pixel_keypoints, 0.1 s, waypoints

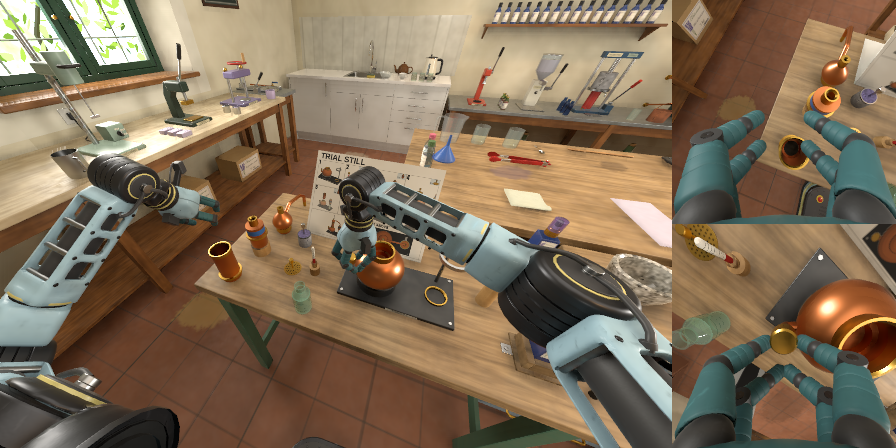R 46 98 565, -2 75 67, 94 -21 26, 22, tips 18 -19 131, 19 19 130, -19 5 130, -19 -5 130. L -345 -22 585, 1 24 97, 100 1 -1, 40, tips 19 28 131, 19 -28 131, -19 -28 131, -19 28 131. Base. Head 16 41. Camera 587, 0 -75 -66

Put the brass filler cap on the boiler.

R511502507505550528513558485t500512496i500482493m500484492r500516492 L335462499377486499357486499t500500500i500500500m500500500r500501500 B500500500 E495501
